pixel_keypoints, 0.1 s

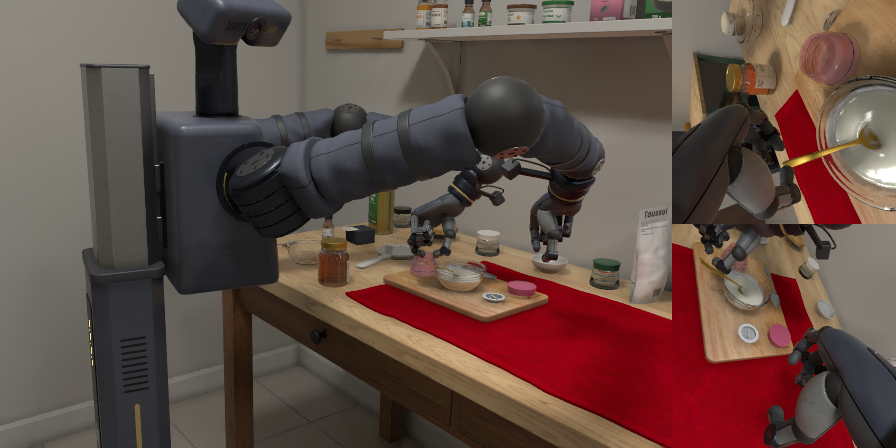R 366 59 1170, -2 97 23, 5 -23 97, 34, tips 16 13 110, 15 81 110, 6 44 74, -10 40 66, -22 39 60. L 186 71 1338, -23 93 -29, 77 -1 -64, 9, tips 17 -29 107, 18 -63 107, 7 -44 68, -10 -41 61, -22 -41 55. Base. Camera 1230, 2 -97 -23

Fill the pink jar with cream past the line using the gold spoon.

R709449500705553502699541498t500500500i500500500m500500500r499500500l500500500 L601465502598545500582544503t500501500i500499500m500500505r500500504l500500501
